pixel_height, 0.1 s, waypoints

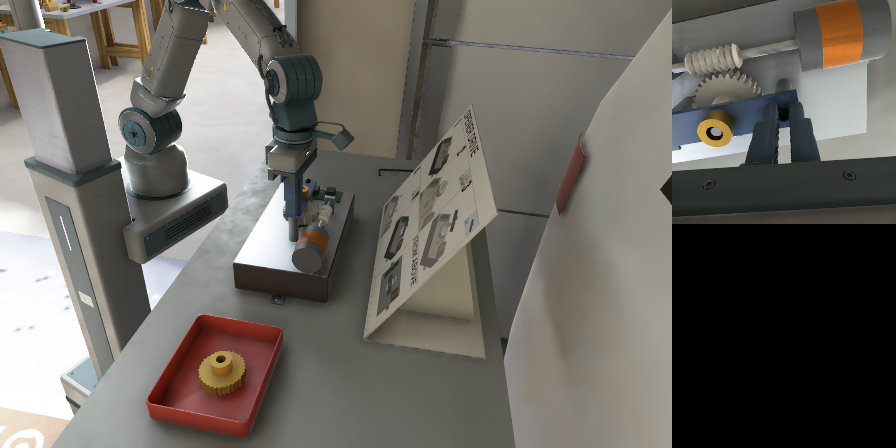R -56 439 722, -1 100 0, -29 0 -96, 9. Base. Camera 573, 2 55 83, 100 -5 0

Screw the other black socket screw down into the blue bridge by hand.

R293203136499526499491 B500500500
